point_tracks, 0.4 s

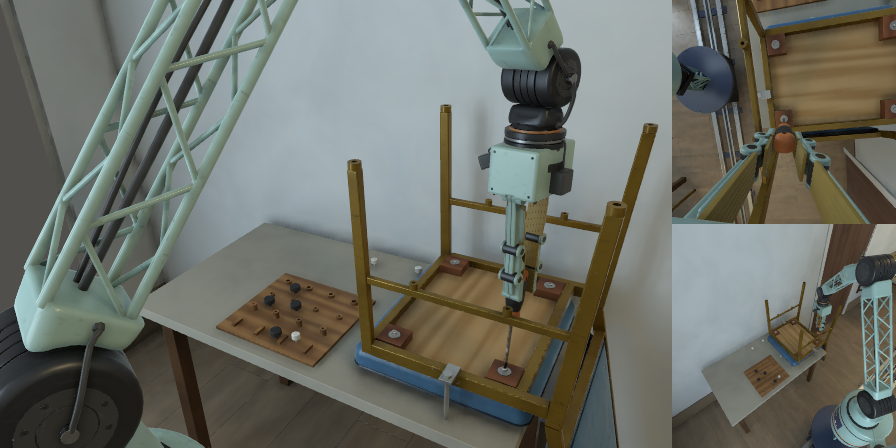R 313 97 928, 3 93 36, 73 -27 62, 32. Base. Camera 803, -6 -89 -44
0: (525.6, 214.1, 0.885)
1: (510.9, 285.5, 0.912)
2: (526.8, 275.4, 0.945)
base: (0.000, 0.000, 0.000)

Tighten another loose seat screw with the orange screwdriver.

0: (523.8, 216.7, 0.886)
1: (511.0, 283.4, 0.928)
2: (522.4, 282.6, 0.929)
